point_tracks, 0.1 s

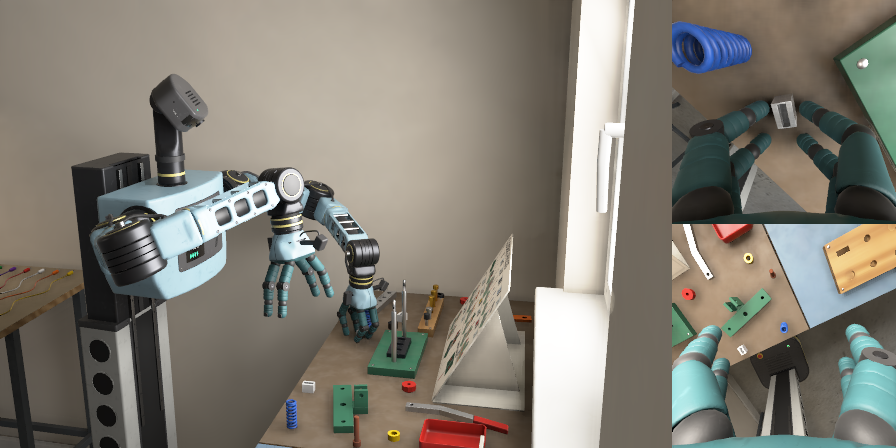R -70 144 1454, 15 98 15, -65 21 -73, 112, tips 19 -66 131, 19 66 131, -19 66 131, -19 -66 131. L 55 277 1962, -5 94 34, 62 30 -73, 27, tips 19 22 131, 19 -22 131, -19 -21 131, -19 21 131. Base. Camera 1581, -2 -96 -26
0: (288.2, 237.3, 1.436)
1: (321.2, 289.5, 1.502)
2: (273.8, 309.2, 1.406)
3: (0.019, -0.066, 0.131)
4: (0.019, 0.066, 0.131)
5: (-0.019, 0.066, 0.131)
6: (-0.019, -0.066, 0.131)
10: (359.3, 288.5, 1.921)
11: (362.4, 334.9, 1.945)
12: (350.6, 327.5, 1.980)
13: (0.019, 0.022, 0.131)
14: (0.019, -0.022, 0.131)
15: (-0.019, -0.021, 0.131)
16: (-0.019, 0.021, 0.131)
base: (0.000, 0.000, 0.000)

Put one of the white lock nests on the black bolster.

0: (288.2, 237.3, 1.436)
1: (321.2, 289.6, 1.502)
2: (273.8, 309.2, 1.406)
10: (359.0, 288.0, 1.920)
11: (362.2, 334.5, 1.944)
12: (350.4, 327.0, 1.979)
13: (0.019, 0.022, 0.132)
14: (0.019, -0.022, 0.132)
15: (-0.019, -0.022, 0.132)
